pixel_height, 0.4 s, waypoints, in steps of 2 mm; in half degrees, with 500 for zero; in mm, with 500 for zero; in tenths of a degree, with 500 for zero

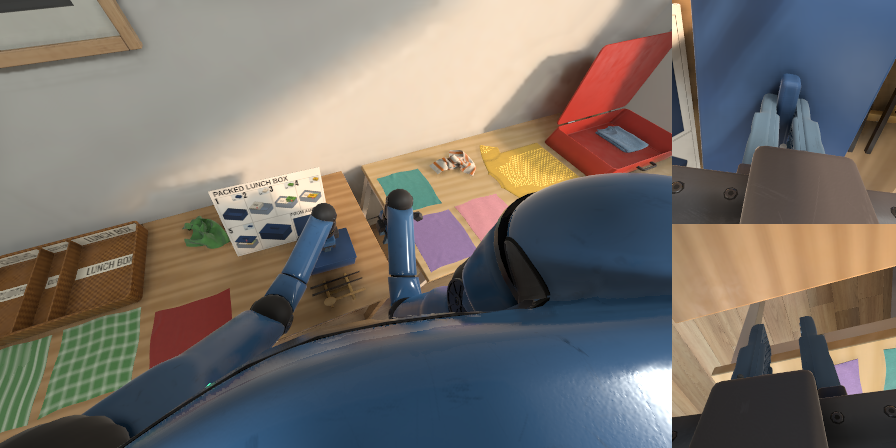R 187 756 404, 0 100 0, -27 0 96, 27. L -38 800 383, 0 100 -1, 28 -1 -96, 13. Base. Camera 1661, 0 85 52, 100 0 0

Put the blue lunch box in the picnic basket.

R384236453 L314241470500496500487 B500501500
